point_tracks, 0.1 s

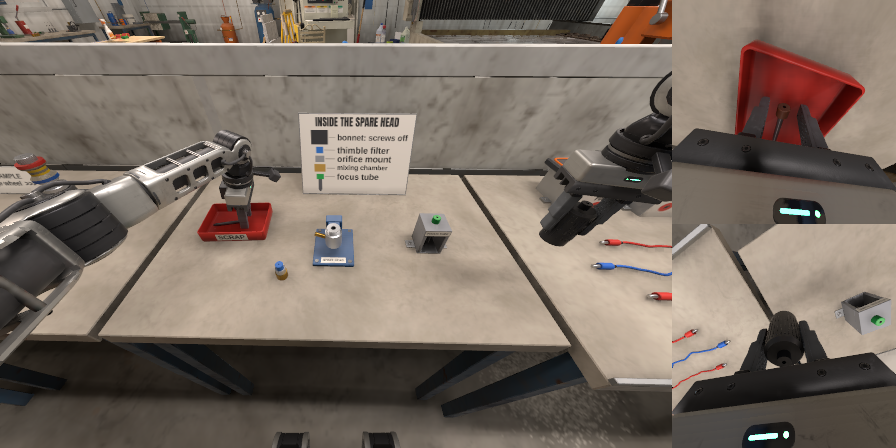R 397 0 386, 0 71 71, -97 -17 18, 41. L -252 -16 627, -14 71 69, 12 70 -70, 40. Base. Head 0 45. Camera 455, 0 -71 -71
0: (629.8, 160.2, 0.301)
1: (585.9, 226.3, 0.381)
2: (545.0, 220.2, 0.392)
10: (238.3, 181.2, 0.545)
11: (243.3, 224.8, 0.606)
12: (246.6, 210.3, 0.648)
base: (0.000, 0.000, 0.000)
head: (-0.002, 0.783)

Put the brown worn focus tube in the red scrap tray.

0: (630.6, 159.7, 0.300)
1: (582.9, 225.6, 0.381)
2: (548.8, 220.4, 0.390)
10: (236.8, 177.0, 0.536)
11: (242.0, 221.6, 0.597)
12: (245.5, 207.1, 0.639)
